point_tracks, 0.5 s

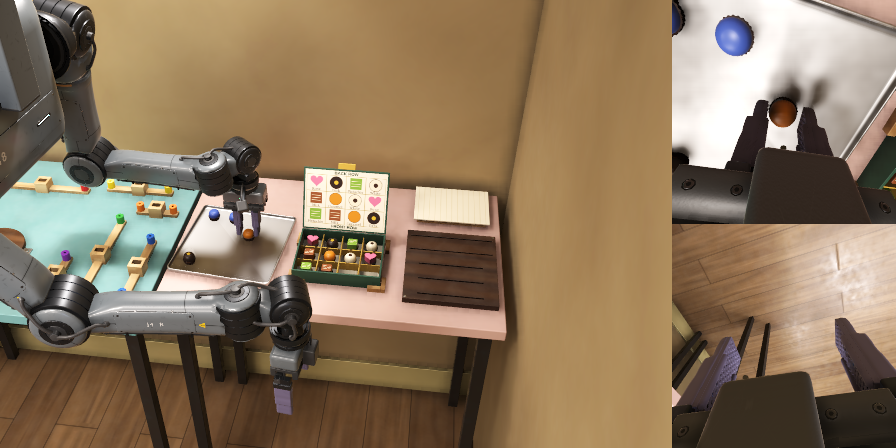R -78 290 1325, 0 78 62, -23 60 -76, 94. L -210 11 1754, 0 78 62, 99 8 -10, 31. Base. Camera 1131, 0 -78 -62
0: (289.7, 337.9, 1.251)
1: (300.4, 359.9, 1.369)
2: (283.3, 408.6, 1.282)
10: (243.5, 186.8, 1.680)
11: (257.8, 228.5, 1.752)
12: (237.0, 226.8, 1.757)
base: (0.000, 0.000, 0.000)

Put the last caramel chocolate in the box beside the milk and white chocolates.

10: (244.1, 180.2, 1.666)
11: (257.2, 222.4, 1.738)
12: (238.8, 220.9, 1.743)
